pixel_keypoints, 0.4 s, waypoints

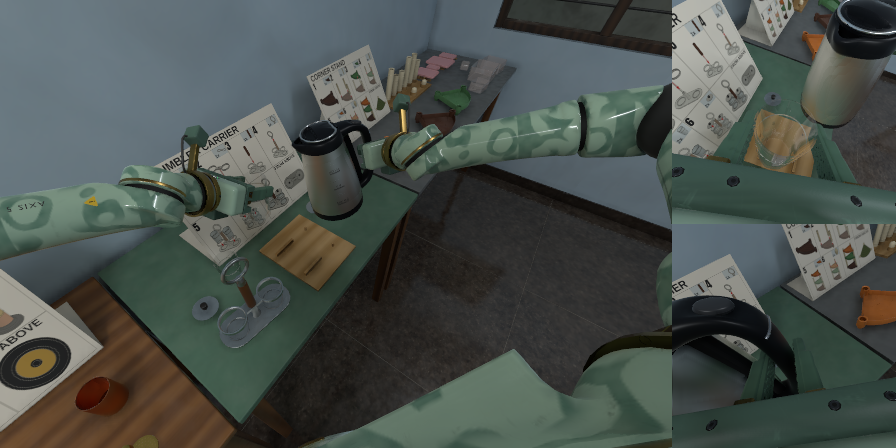R 72 -173 653, -35 -28 90, 91 -32 25, 21. L -163 -73 560, 36 -19 91, 90 33 -28, 57. Base. Camera 1464, 0 -66 -75

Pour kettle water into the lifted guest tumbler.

R545382450514381463522374452 L369451496431451498402435495 B500500500
